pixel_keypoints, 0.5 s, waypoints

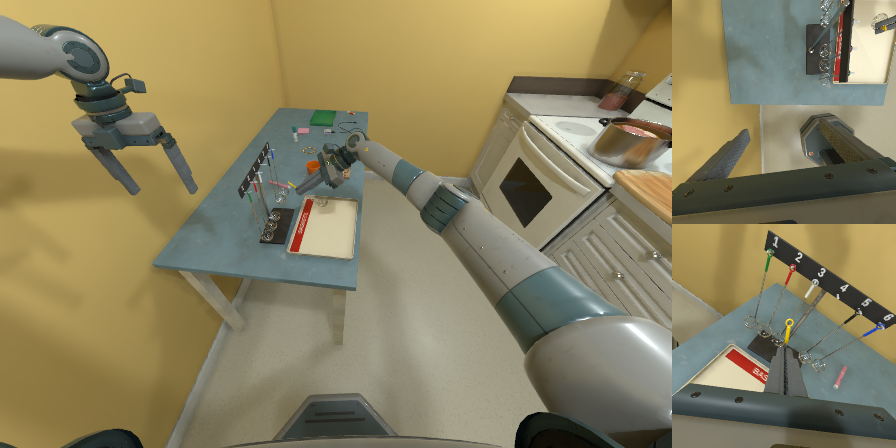R -128 -119 798, -78 46 43, -25 -86 45, 3. L -416 -86 538, 0 69 72, 100 -2 2, 128. Camera 692, 0 -69 -73

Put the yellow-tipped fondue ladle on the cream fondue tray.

R488433495478473531476470523 L294374500358444500296446500
